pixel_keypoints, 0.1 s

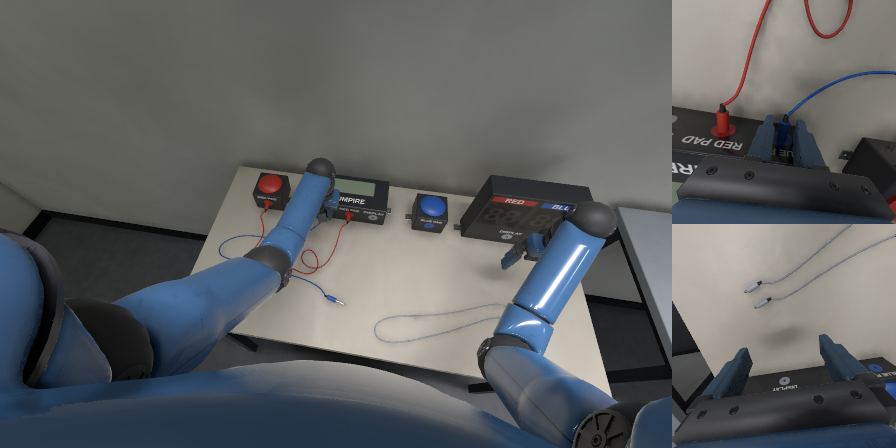R 492 109 761, 0 52 85, -99 -14 9, 94. L -38 -32 976, 1 47 88, -99 -15 9, 28. Base. Camera 869, 0 -52 -85

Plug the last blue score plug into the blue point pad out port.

R712531501700567502667558500 L486455494480484494495487495
